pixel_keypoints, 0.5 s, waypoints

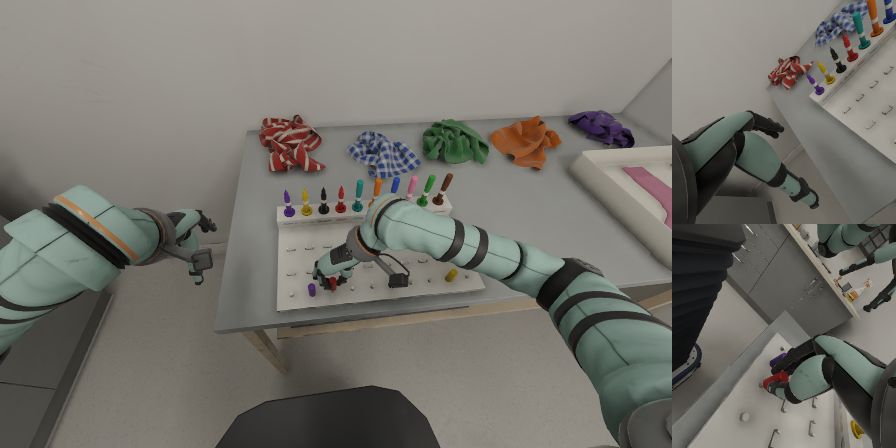R -6 120 522, -2 61 79, -100 6 -7, 9, tips 13 28 104, 20 48 106, 5 50 106. L -217 45 419, -2 62 78, 13 78 -61, 81, tips 13 10 103, 18 -89 104, 3 -90 105. Base. Camera 539, 2 -62 -79

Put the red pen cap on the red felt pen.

R503414509505483507496483508t501509497i499495498m499494497 L332464500 B500500500
